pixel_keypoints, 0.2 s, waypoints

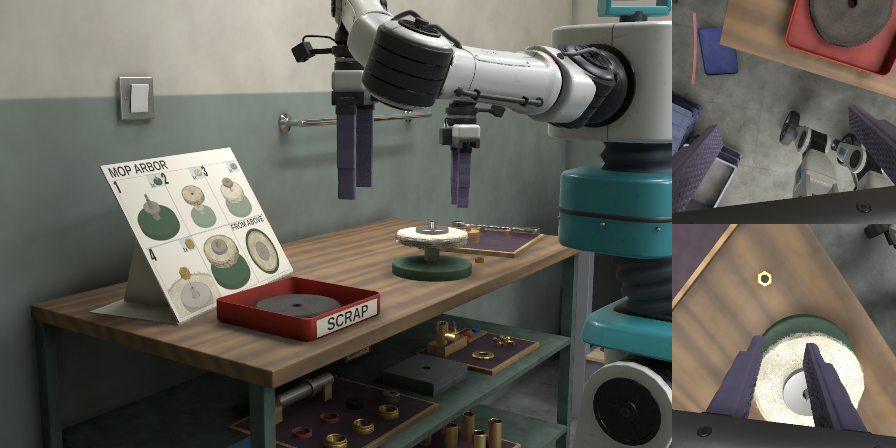R 269 -51 1802, 0 99 17, 12 17 -98, 40. L 30 -58 1225, 0 98 17, 21 -17 96, 128. Base. Camera 1227, -1 -99 -17

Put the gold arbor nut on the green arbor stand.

R631381509620460506638465511 L519318500 B500500500
